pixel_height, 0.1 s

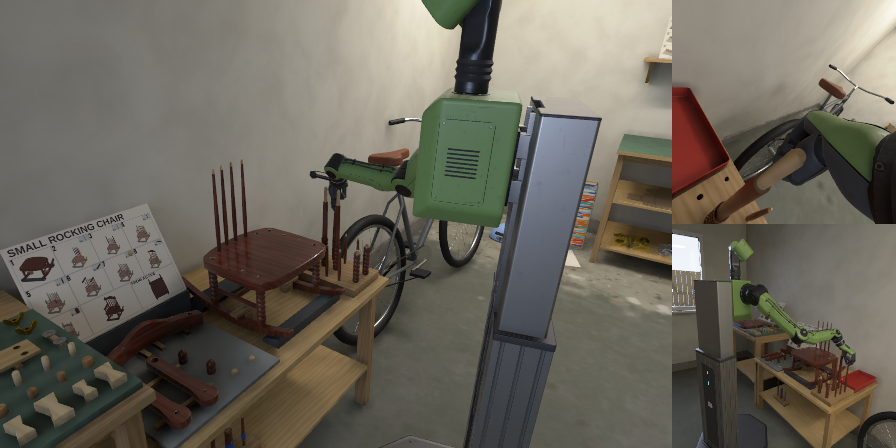R 14 612 1605, 1 100 7, 12 -7 99, 1, tips 16 37 125, 24 51 125, 6 55 126, -10 40 66. Base. Camera 838, 1 39 92, 100 -3 0

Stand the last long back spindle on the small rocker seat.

R334205228500500500499t500506497i499497499m500498498r500500497
